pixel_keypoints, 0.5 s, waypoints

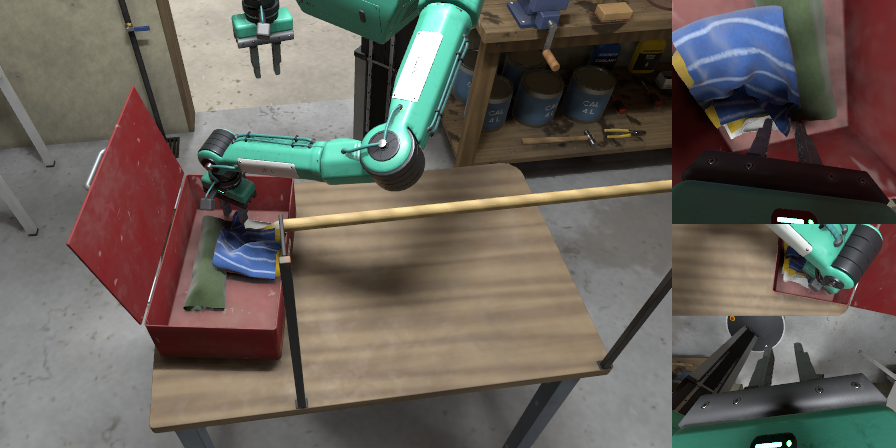R -143 -320 1213, -1 64 76, -95 23 -21, 30. L -233 -23 1361, 1 60 80, -88 -37 29, 34. Base. Camera 1091, 0 -64 -77

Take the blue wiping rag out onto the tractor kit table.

R425189500442265500419272500 L392447507391485510410498511 B500500499
